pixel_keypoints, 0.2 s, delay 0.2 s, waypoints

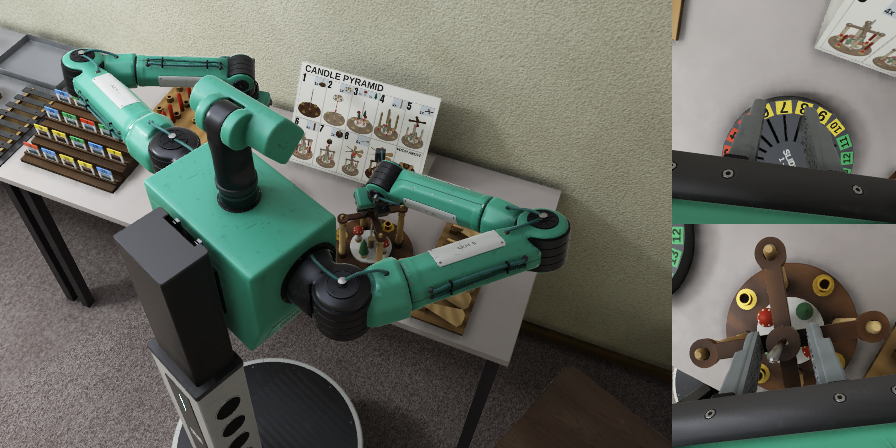R 94 -38 1697, -9 27 96, 98 -17 13, 40. L -224 -282 1880, 7 46 88, 96 20 -18, 33. Base. Camera 1473, -1 -64 -77

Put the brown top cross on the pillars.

R544448494524474494549468495 L409303506424347506409342505 B500500500
